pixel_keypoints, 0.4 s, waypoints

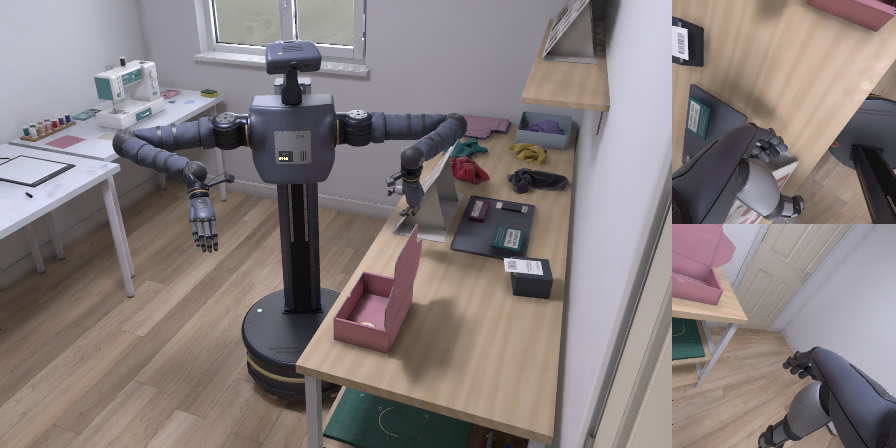R -377 54 1715, 7 95 31, 29 28 -91, 90, tips 15 -6 125, 21 100 125, 4 99 125, -13 99 122, -28 100 105. L 205 -70 1905, -41 22 88, -59 -80 -8, 63, tips 15 -8 124, 21 -85 125, 4 -86 125, -12 -86 121, -28 -88 109. Base. Camera 1085, -1 -87 -50

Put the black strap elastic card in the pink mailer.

R370469500374518498378533503t500500500m500500500r500500500l499500500 L606452499571459484589486493t500500500i500500500m500500500r500500500
